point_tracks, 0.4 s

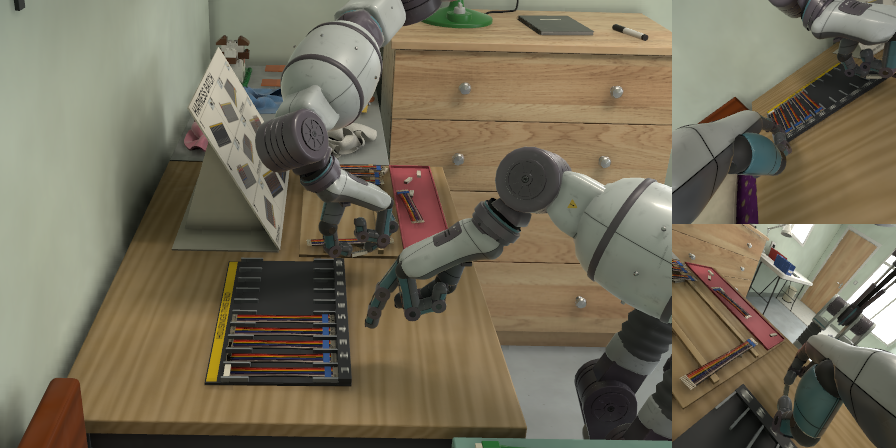R 39 50 1412, 1 90 44, 94 -16 30, 10, tips 24 36 133, 26 78 135, 9 55 82. L 128 140 1170, -1 91 41, 100 0 2, 0, tips 44 -96 117, 40 -136 150, 7 -50 81. Base. Camera 697, 3 -91 -42
0: (358.8, 186.7, 1.359)
1: (350.1, 255.2, 1.407)
2: (367.2, 252.1, 1.416)
3: (0.024, 0.036, 0.133)
4: (0.026, 0.078, 0.135)
5: (0.009, 0.055, 0.082)
10: (433.8, 246.2, 1.120)
11: (436.0, 325.3, 1.170)
12: (421.4, 325.4, 1.169)
13: (0.044, -0.096, 0.117)
14: (0.040, -0.136, 0.150)
15: (0.007, -0.050, 0.081)
base: (0.000, 0.000, 0.000)

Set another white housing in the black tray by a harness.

0: (316.8, 204.5, 1.295)
1: (312.5, 274.0, 1.348)
2: (324.8, 275.4, 1.343)
3: (0.024, 0.039, 0.132)
4: (0.026, 0.076, 0.133)
5: (0.009, 0.055, 0.081)
10: (433.7, 246.0, 1.120)
11: (435.9, 325.1, 1.170)
12: (421.3, 325.1, 1.169)
14: (0.040, -0.136, 0.149)
15: (0.007, -0.050, 0.080)
